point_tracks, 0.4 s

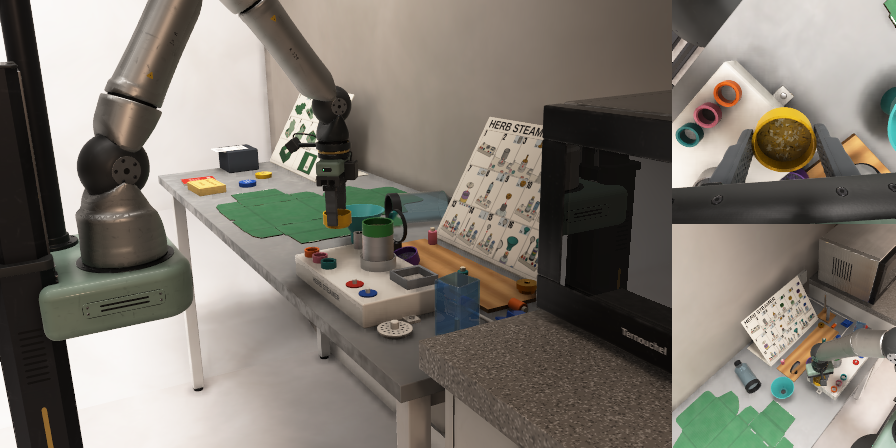R 2 -17 1431, 5 96 28, 25 -28 93, 58. Base. Camera 491, -4 -96 -28
0: (333.1, 156.4, 1.398)
1: (330.9, 219.8, 1.395)
2: (340.5, 209.6, 1.467)
base: (0.000, 0.000, 0.000)

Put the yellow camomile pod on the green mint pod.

0: (352.9, 134.1, 1.309)
1: (351.4, 200.9, 1.312)
2: (359.0, 192.7, 1.372)
